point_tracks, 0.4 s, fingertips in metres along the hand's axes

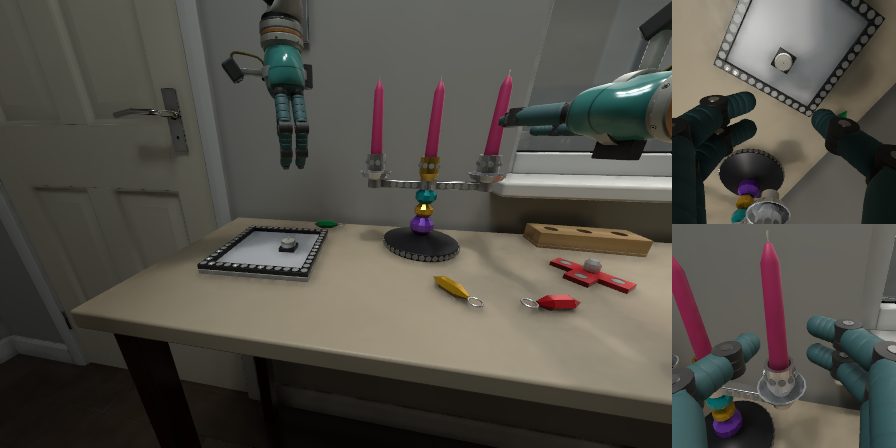R 273 -147 333, -9 -32 94, 100 -2 8, 34, tips 0 -27 145, 12 25 147, -12 25 146. L -77 -111 386, 0 94 34, -34 -32 88, 41, tips 0 29 146, 12 -28 146, -12 -28 147. Base. Head 10 20. Camera 201, 0 -94 -34
0: (635.7, 108.2, 0.220)
1: (508.6, 119.9, 0.331)
2: (543.9, 120.4, 0.335)
3 thumb: (0.000, -0.027, 0.145)
4 index: (0.012, 0.025, 0.147)
5 middle: (-0.012, 0.025, 0.146)
10: (283.1, 71.7, 0.345)
11: (285.8, 154.8, 0.413)
12: (292.0, 157.1, 0.359)
13 thumb: (0.000, 0.029, 0.146)
14 index: (0.012, -0.028, 0.146)
15 middle: (-0.012, -0.028, 0.147)
base: (0.000, 0.000, 0.000)
head: (0.174, 0.348)

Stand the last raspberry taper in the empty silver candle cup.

0: (659.5, 140.9, 0.254)
1: (535.4, 141.4, 0.365)
2: (570.2, 141.7, 0.370)
3 thumb: (0.000, -0.029, 0.145)
4 index: (0.012, 0.028, 0.147)
5 middle: (-0.012, 0.027, 0.146)
10: (283.2, 71.8, 0.346)
11: (285.9, 154.9, 0.413)
12: (292.0, 157.2, 0.359)
13 thumb: (0.000, 0.030, 0.146)
14 index: (0.012, -0.029, 0.146)
15 middle: (-0.012, -0.029, 0.147)
